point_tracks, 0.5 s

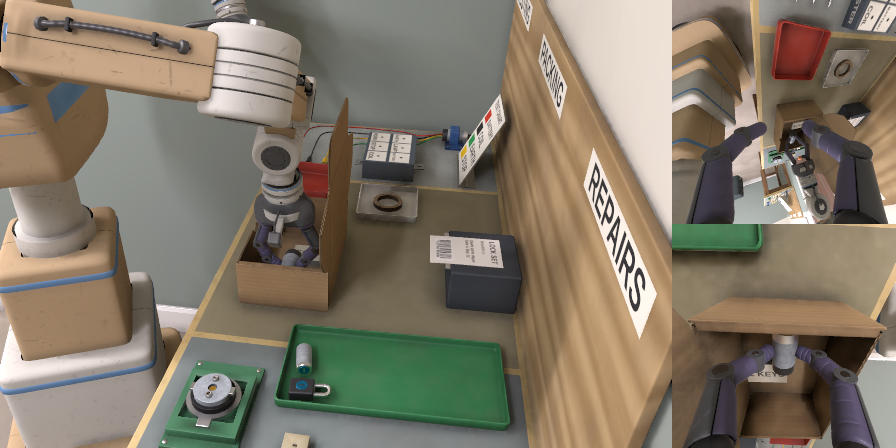R -75 61 1006, 1 73 69, -99 -9 12, 22, tips 0 -19 145, 0 20 147. L -159 -255 1207, 26 96 9, 96 -25 -15, 40, tips 0 29 146, 0 -28 146. Base. Camera 1463, 1 -83 -55
0: (283.5, 205.6, 0.924)
1: (301.3, 262.0, 1.003)
2: (276.1, 259.4, 1.008)
3: (0.000, -0.019, 0.145)
4: (0.000, 0.020, 0.147)
10: (236.3, 31.5, 1.196)
11: (268.0, 88.0, 1.202)
12: (238.9, 96.7, 1.212)
13: (0.000, 0.029, 0.146)
14: (0.000, -0.028, 0.146)
base: (0.000, 0.000, 0.000)

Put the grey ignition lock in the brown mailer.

0: (284.0, 221.8, 0.938)
1: (297.3, 275.6, 1.019)
2: (281.3, 274.0, 1.022)
3: (0.000, -0.005, 0.139)
4: (0.000, -0.004, 0.137)
10: (236.2, 31.5, 1.196)
11: (267.9, 88.0, 1.202)
12: (238.9, 96.7, 1.212)
